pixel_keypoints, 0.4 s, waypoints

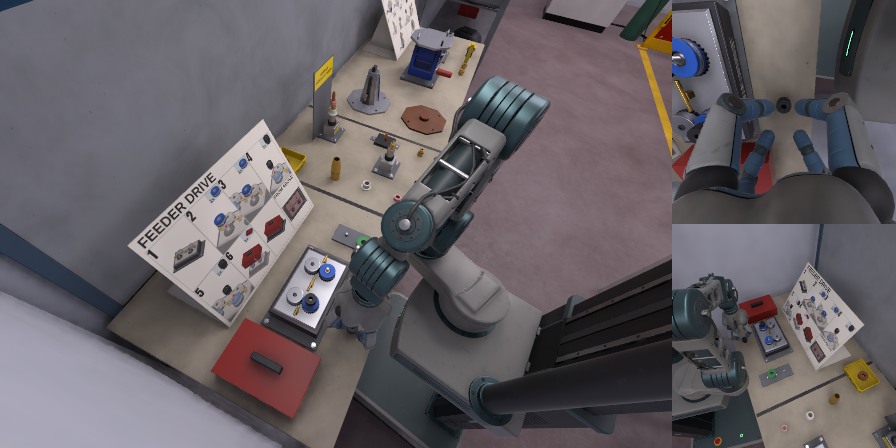R 45 213 671, -8 57 82, 29 80 -53, 45, tips 0 -31 158, 33 0 158, 0 33 158, -33 0 158. Base. Camera 1529, 7 -57 -82

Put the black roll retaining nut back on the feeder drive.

R522627582510635565521669576t500503500i496500500m500496500r504500500 B500500500
